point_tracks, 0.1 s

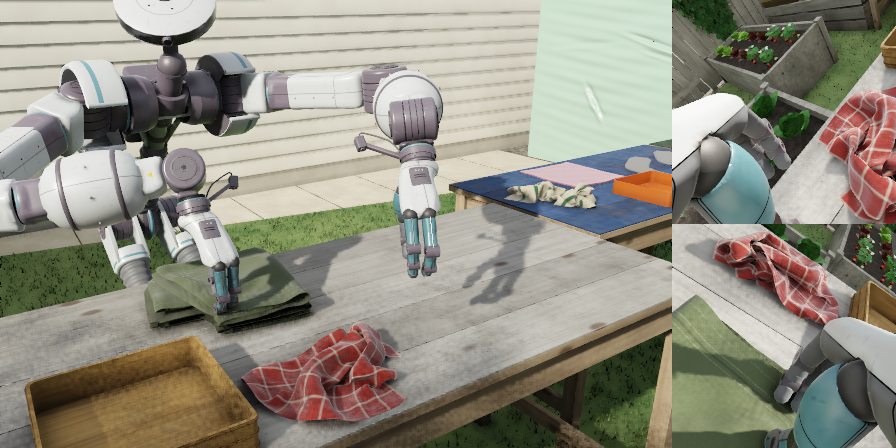R -228 141 1187, -6 88 47, 50 43 -75, 29, tips 21 33 153, 30 83 154, 6 83 154. L 136 60 1056, 2 94 33, -11 -33 94, 57, tips 21 -19 153, 30 -96 155, 6 -97 154. Base. Camera 1383, -2 -94 -33
0: (217.6, 241.5, 1.131)
1: (215.5, 287.6, 1.206)
2: (224.3, 300.6, 1.169)
3: (0.021, 0.033, 0.153)
4: (0.030, 0.083, 0.154)
5: (0.006, 0.083, 0.154)
10: (413.8, 191.4, 1.016)
11: (407.1, 248.9, 1.092)
12: (417.0, 265.4, 1.020)
13: (0.021, -0.019, 0.153)
14: (0.030, -0.096, 0.155)
15: (0.006, -0.097, 0.154)
base: (0.000, 0.000, 0.000)

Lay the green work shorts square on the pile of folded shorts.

0: (218.0, 242.5, 1.129)
1: (215.8, 288.5, 1.204)
2: (224.7, 301.6, 1.167)
4: (0.030, 0.083, 0.155)
5: (0.006, 0.084, 0.154)
10: (413.9, 191.6, 1.016)
11: (407.1, 249.0, 1.092)
12: (417.1, 265.6, 1.020)
13: (0.021, -0.020, 0.153)
14: (0.030, -0.097, 0.155)
